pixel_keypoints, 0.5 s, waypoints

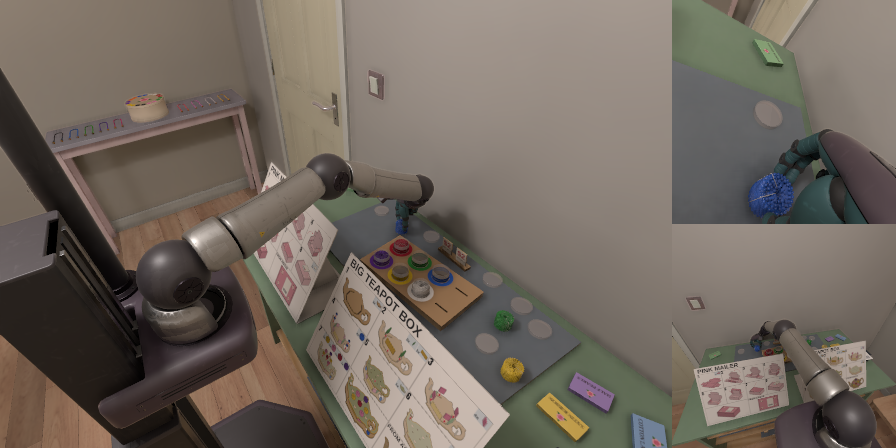R 228 -6 1217, 7 78 62, -5 -62 78, 38, tips 15 19 125, 24 72 126, 6 72 125, -10 41 66, -21 39 59. Base. Camera 816, -7 -78 -62

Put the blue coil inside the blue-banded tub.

R568445488567495494565484483t501514498i499491499m500494499r500500495l501500496 B500500500
